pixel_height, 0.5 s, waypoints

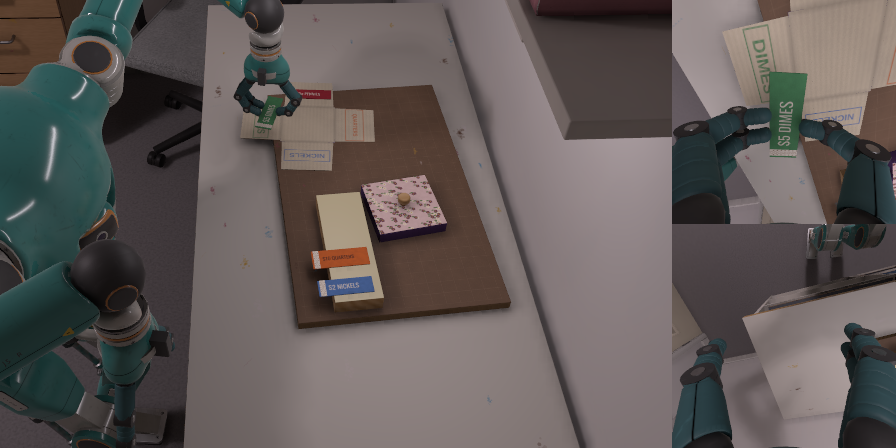R -204 841 465, 0 100 0, 10 0 100, 126, tips 0 -75 146, 12 74 147, -12 74 147. L -100 1018 1205, 1 100 0, 98 -1 -21, 27, tips 0 24 130, 12 -20 130, -12 -20 130. Base. Camera 1106, 3 75 66, 100 -4 0

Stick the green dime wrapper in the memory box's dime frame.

R143392265500500500500 L259115038500476501485t500496499i500502500m500503499 B500500500
